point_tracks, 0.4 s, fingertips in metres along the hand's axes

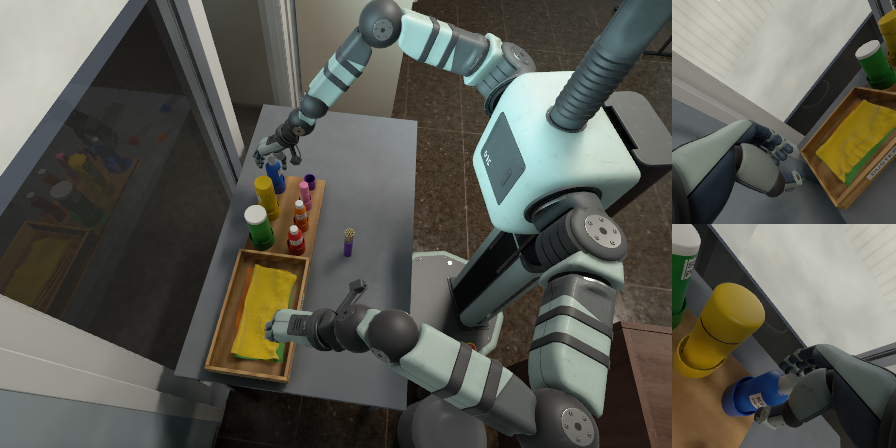R -185 -170 1090, -1 50 87, -99 -13 6, 56, tips 12 5 105, 18 74 105, 4 74 105, -10 74 102. L -85 200 708, -15 46 88, 97 24 4, 24, tips 12 -21 104, 17 -58 105, 3 -58 105, -10 -58 102. Base. Camera 971, 1 -50 -87
0: (265.2, 135.7, 0.986)
1: (284.3, 166.1, 1.088)
2: (258.7, 162.9, 1.093)
3 thumb: (0.012, 0.005, 0.105)
4 index: (0.018, 0.074, 0.105)
5 middle: (0.004, 0.074, 0.105)
6 ring: (-0.010, 0.074, 0.102)
10: (293.1, 312.9, 0.603)
11: (301.3, 331.3, 0.709)
12: (278.5, 326.0, 0.707)
13 thumb: (0.012, -0.021, 0.104)
14 index: (0.017, -0.058, 0.105)
15 middle: (0.003, -0.058, 0.105)
16 ring: (-0.010, -0.058, 0.102)
base: (0.000, 0.000, 0.000)

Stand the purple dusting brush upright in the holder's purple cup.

0: (262.1, 119.7, 0.936)
1: (281.7, 153.0, 1.038)
2: (256.5, 149.9, 1.042)
3 thumb: (0.013, 0.007, 0.105)
4 index: (0.017, 0.072, 0.105)
5 middle: (0.004, 0.073, 0.105)
6 ring: (-0.010, 0.071, 0.102)
10: (293.3, 313.0, 0.603)
11: (301.6, 331.4, 0.709)
12: (278.5, 326.0, 0.707)
13 thumb: (0.013, -0.020, 0.105)
15 middle: (0.003, -0.059, 0.106)
16 ring: (-0.010, -0.057, 0.102)
